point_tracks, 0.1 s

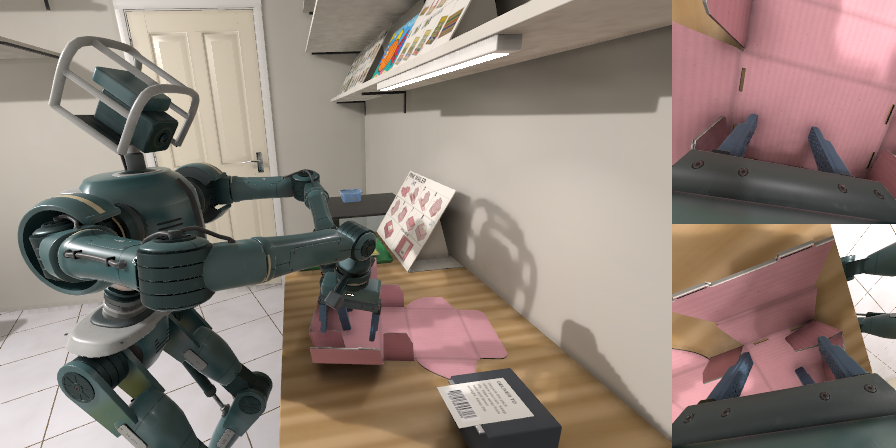R 25 219 700, -5 90 42, -98 -13 16, 91. L 29 234 859, 22 93 28, -9 31 -95, 71. Base. Camera 500, -5 -95 -30
0: (351.0, 280.4, 0.650)
1: (373.7, 333.3, 0.692)
2: (321.1, 323.9, 0.709)
10: (335.7, 272.7, 0.825)
11: (345.1, 325.3, 0.816)
12: (347.3, 305.1, 0.902)
base: (0.000, 0.000, 0.000)

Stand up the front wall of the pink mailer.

0: (355.6, 286.6, 0.652)
1: (377.6, 339.2, 0.694)
2: (325.1, 329.4, 0.711)
10: (336.1, 277.9, 0.830)
11: (344.8, 330.4, 0.821)
12: (347.4, 309.7, 0.908)
